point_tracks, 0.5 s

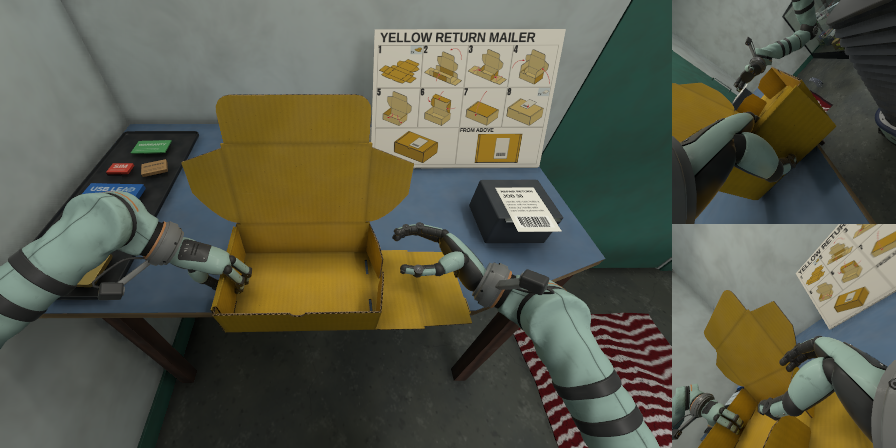R 103 39 468, -100 1 -1, -2 -74 67, 53, tips 12 7 105, 17 71 105, 3 72 105. L -178 108 525, 16 65 74, -99 14 9, 4, tips 14 -35 101, 18 -51 103, 3 -53 103. Base. Head 0 35. Camera 1285, 0 -67 -74
0: (482.6, 248.4, 0.470)
1: (407.5, 269.6, 0.444)
2: (399.5, 231.0, 0.493)
3: (0.012, 0.007, 0.105)
4: (0.017, 0.071, 0.105)
5: (0.003, 0.072, 0.105)
10: (194.7, 243.9, 0.436)
11: (222.6, 287.8, 0.526)
12: (236.4, 286.1, 0.524)
13: (0.014, -0.035, 0.101)
14: (0.018, -0.051, 0.103)
15: (0.003, -0.053, 0.103)
base: (0.000, 0.000, 0.000)
head: (0.002, 0.612)

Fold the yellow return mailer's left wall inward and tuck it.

0: (482.7, 248.5, 0.470)
1: (407.6, 269.7, 0.444)
2: (399.6, 231.1, 0.493)
10: (194.2, 243.2, 0.435)
11: (223.5, 287.2, 0.525)
12: (234.9, 285.8, 0.523)
13: (0.018, -0.063, 0.084)
14: (0.017, -0.027, 0.092)
15: (0.004, -0.040, 0.099)
